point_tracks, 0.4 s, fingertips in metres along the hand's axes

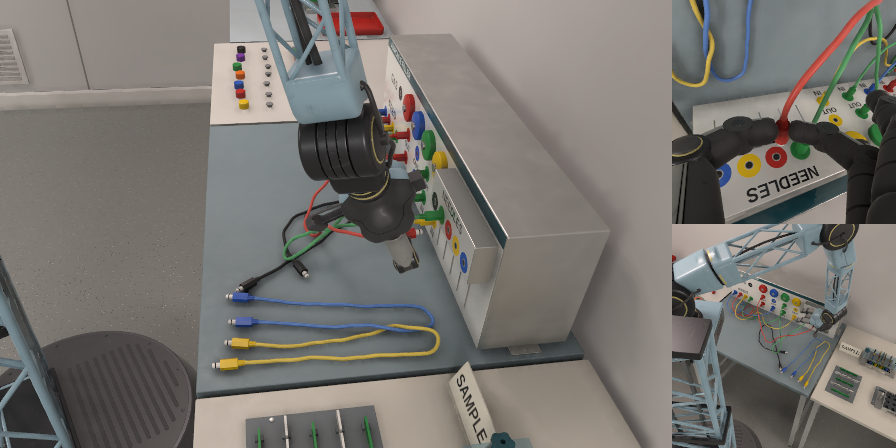R 100 16 896, 33 39 86, -23 -85 47, 8, tips 0 -18 159, 30 92 177, 0 14 161, -30 92 177. Camera 1566, 3 -79 -62
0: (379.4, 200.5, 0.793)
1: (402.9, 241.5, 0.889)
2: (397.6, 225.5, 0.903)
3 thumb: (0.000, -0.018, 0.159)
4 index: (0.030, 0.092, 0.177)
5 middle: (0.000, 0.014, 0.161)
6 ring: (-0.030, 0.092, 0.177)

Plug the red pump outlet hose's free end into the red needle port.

0: (396.3, 198.4, 0.793)
1: (413.1, 238.0, 0.893)
2: (409.2, 226.8, 0.902)
3 thumb: (0.000, -0.005, 0.151)
5 middle: (0.000, -0.007, 0.148)
6 ring: (-0.030, 0.092, 0.178)
